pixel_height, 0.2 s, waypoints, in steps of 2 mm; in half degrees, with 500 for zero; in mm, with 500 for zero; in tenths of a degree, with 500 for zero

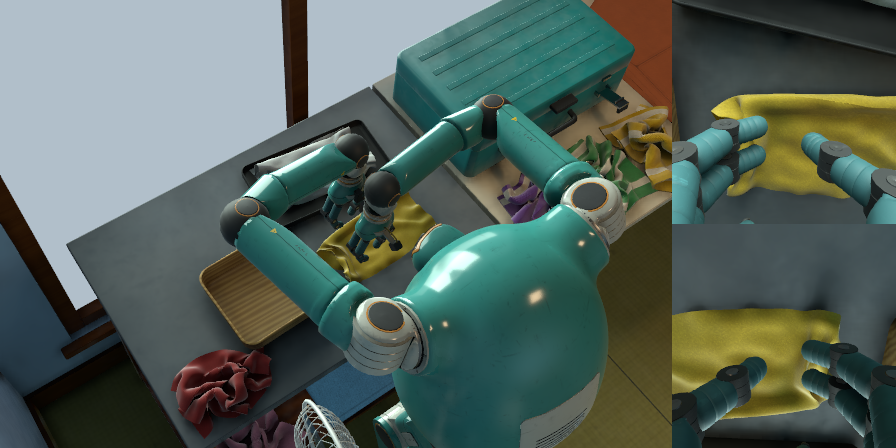R 109 1591 917, -5 100 1, -79 -3 -61, 24, tips 0 -21 146, 12 20 147, -12 20 146. L 54 1589 1001, -3 100 -2, 79 4 62, 24, tips 0 21 146, 12 -20 147, -12 -21 147. Base. Camera 2466, 2 85 52, 100 -2 0

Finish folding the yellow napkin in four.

R377242439497497498499t500500500i500501500m500500500 L349208440500498500501t500501501i500500500m500499500 B500500500
